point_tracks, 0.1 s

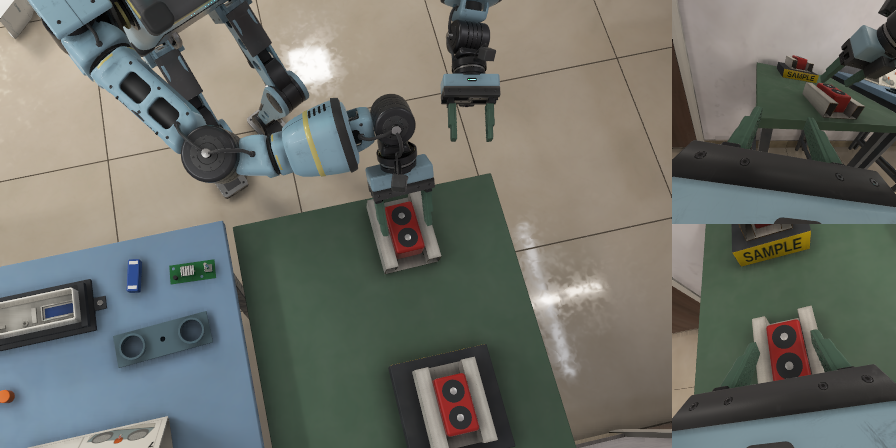R 129 -2 1203, 17 83 53, -97 24 -6, 72. L 269 -177 1293, -1 98 -22, -100 0 2, 60. Camera 1227, 0 -30 -95
0: (397.5, 164.8, 1.139)
1: (429.1, 216.2, 1.206)
2: (380.9, 228.0, 1.200)
10: (468.5, 77.5, 1.319)
11: (450.5, 133.6, 1.294)
12: (490.8, 133.7, 1.293)

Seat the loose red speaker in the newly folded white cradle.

0: (399.5, 155.5, 1.102)
1: (432.1, 209.1, 1.168)
2: (382.3, 221.2, 1.162)
10: (468.4, 77.5, 1.319)
11: (450.5, 133.6, 1.294)
12: (490.7, 133.7, 1.293)
